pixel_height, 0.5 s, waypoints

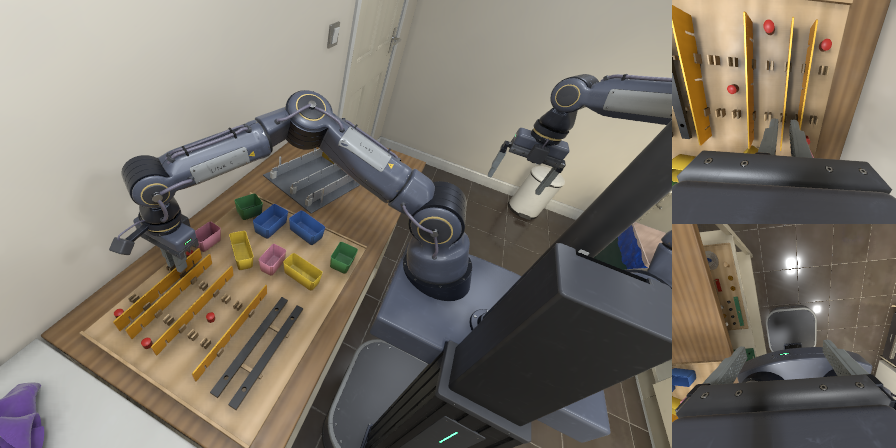R 525 411 643, 0 100 0, 90 0 -43, 110. L -263 586 422, 0 100 0, -89 0 45, 16. Base. Camera 695, 10 70 71, 99 -15 0

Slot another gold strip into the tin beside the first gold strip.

R514179284500500500500 L184277041500500500501 B500500500
